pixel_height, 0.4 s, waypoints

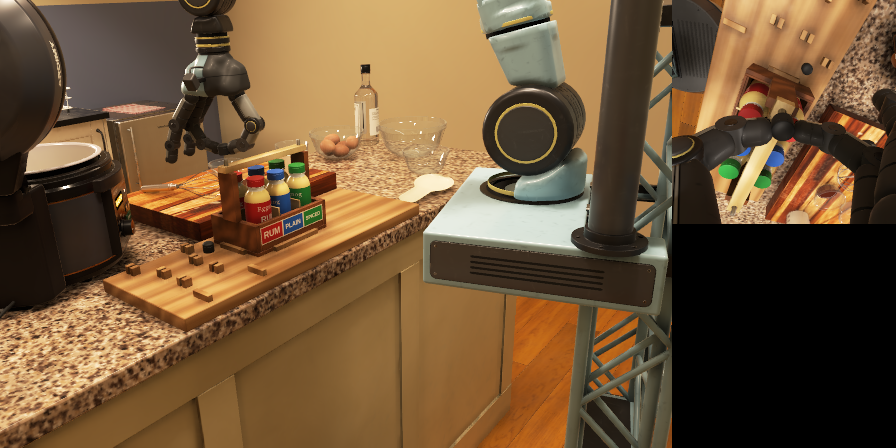R -219 248 1091, -1 100 -1, -94 0 33, 16, tips 0 -22 158, 30 95 176, 0 18 160, -30 94 176. Camera 470, -2 34 94, 100 5 0

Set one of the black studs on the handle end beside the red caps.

R225160205500500500485t500504498i500502499m500494497r500503499
